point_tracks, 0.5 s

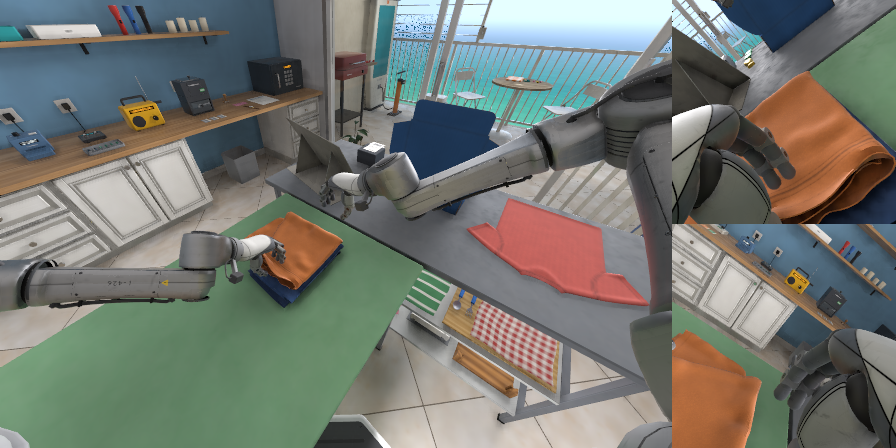R -4 -44 650, -19 58 79, -70 -64 30, 50, tips 13 18 134, 25 84 136, 7 84 135, -11 84 131. L -194 127 681, 8 66 75, -60 63 -49, 42, tips 14 -22 134, 25 -80 135, 6 -80 135, -12 -81 131. Base. Camera 636, 0 -73 -69
0: (342.4, 177.0, 0.555)
1: (342.1, 215.4, 0.640)
2: (325.2, 200.4, 0.661)
3: (0.013, 0.018, 0.134)
4: (0.025, 0.084, 0.136)
5: (0.007, 0.084, 0.135)
6: (-0.011, 0.084, 0.131)
10: (258.0, 241.3, 0.591)
11: (263.6, 272.4, 0.666)
12: (278.7, 257.6, 0.696)
13: (0.014, -0.022, 0.134)
14: (0.025, -0.080, 0.135)
15: (0.006, -0.080, 0.135)
16: (-0.012, -0.081, 0.131)
base: (0.000, 0.000, 0.000)

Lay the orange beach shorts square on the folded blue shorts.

0: (342.4, 177.1, 0.555)
1: (342.1, 215.4, 0.640)
2: (325.2, 200.4, 0.661)
6: (-0.011, 0.083, 0.131)
10: (257.2, 241.4, 0.590)
11: (263.0, 272.4, 0.665)
12: (278.0, 257.6, 0.696)
13: (0.014, -0.021, 0.134)
